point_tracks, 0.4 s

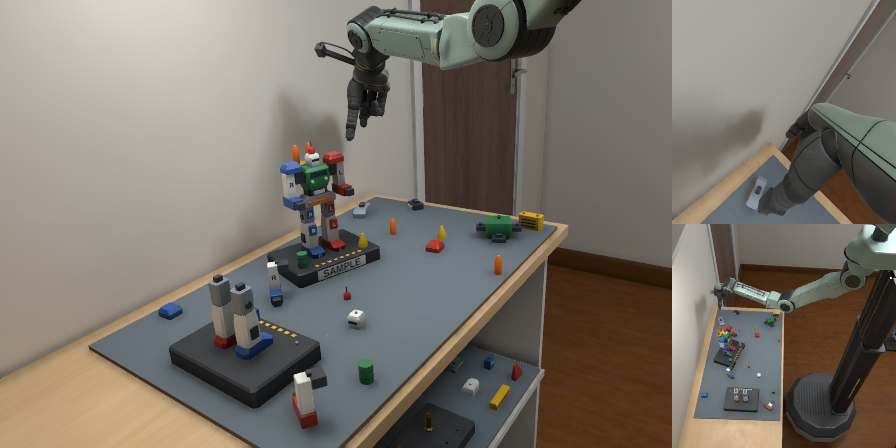R 51 -228 1272, -14 89 44, 29 -39 87, 72, tips 20 -6 148, 20 118 150, 8 52 90, -13 48 80. Base. Camera 476, -8 -93 -36
0: (365.1, 74.0, 1.219)
1: (351.5, 130.4, 1.232)
2: (361.7, 121.1, 1.312)
3: (0.020, -0.006, 0.148)
4: (0.020, 0.118, 0.150)
5: (0.008, 0.052, 0.090)
6: (-0.013, 0.048, 0.080)
base: (0.000, 0.000, 0.000)

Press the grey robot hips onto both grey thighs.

0: (365.0, 76.5, 1.221)
1: (351.3, 132.8, 1.235)
2: (361.6, 123.3, 1.315)
4: (0.020, 0.119, 0.150)
6: (-0.013, 0.048, 0.079)
